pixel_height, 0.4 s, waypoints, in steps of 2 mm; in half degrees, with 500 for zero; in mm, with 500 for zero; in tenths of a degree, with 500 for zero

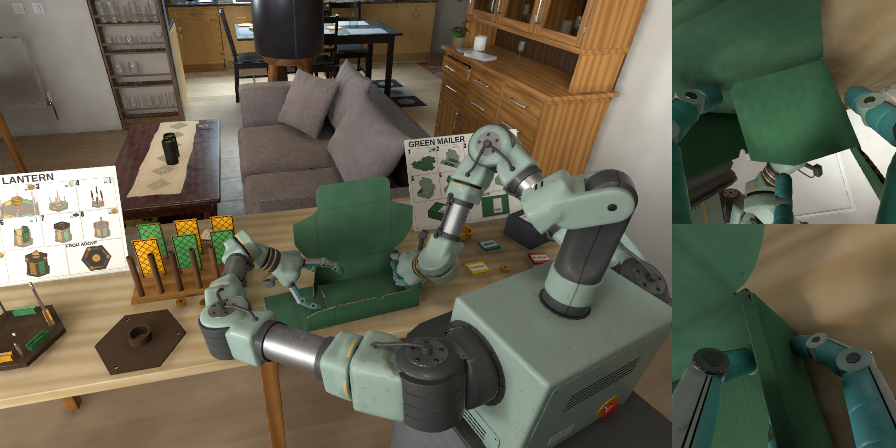R 185 776 920, -25 68 69, 68 63 -38, 5, tips 0 -11 145, 14 5 146, -6 -1 145. L -23 750 843, 82 56 15, -30 19 93, 110, tips 0 63 147, 55 -32 147, -54 -32 147. Base. Camera 1605, 1 56 83, 100 -1 0

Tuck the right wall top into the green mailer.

R397271412503499501495t500507495i482492490m515496490 L325284422502500501501t500500500i501500500m500500500 B500500500
